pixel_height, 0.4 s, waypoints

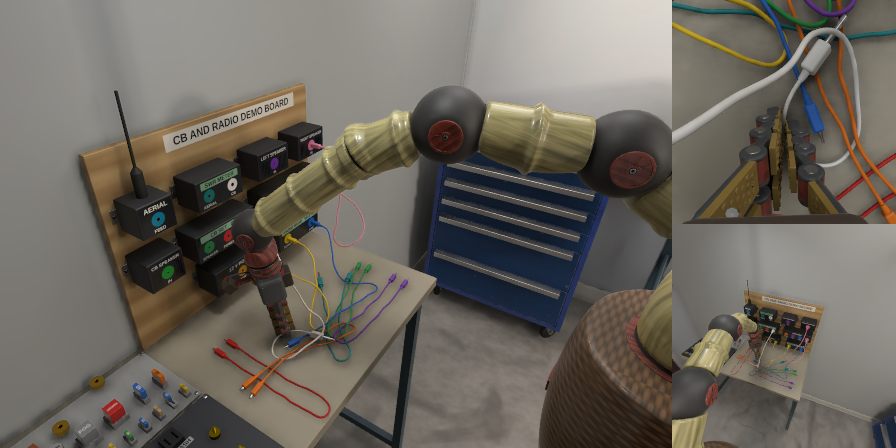R -112 720 728, 16 99 5, 31 0 -95, 2. Camera 743, 0 52 86, 100 -1 0

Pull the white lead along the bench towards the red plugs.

R277326034501500500498
